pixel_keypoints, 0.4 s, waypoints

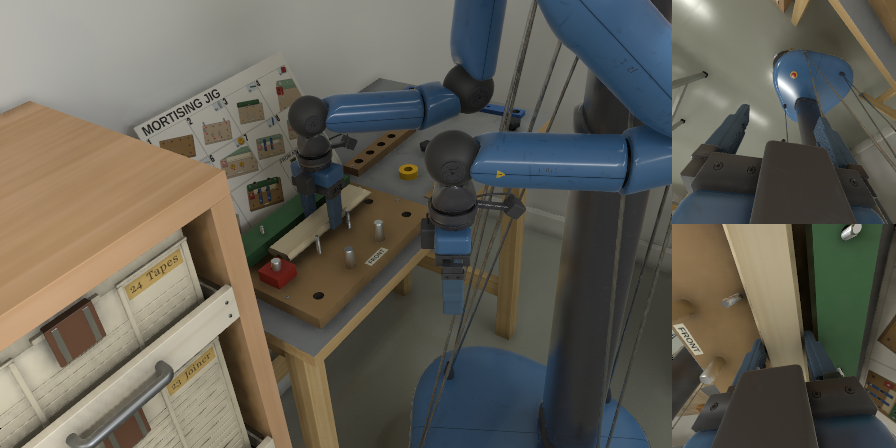R -26 -16 1301, 10 81 58, -78 -30 55, 55. L 180 91 993, 11 81 58, 15 -59 79, 94. Base. Camera 1596, -11 -81 -58

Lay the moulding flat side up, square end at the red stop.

R480417505499500507474486502 L615493500 B500500500
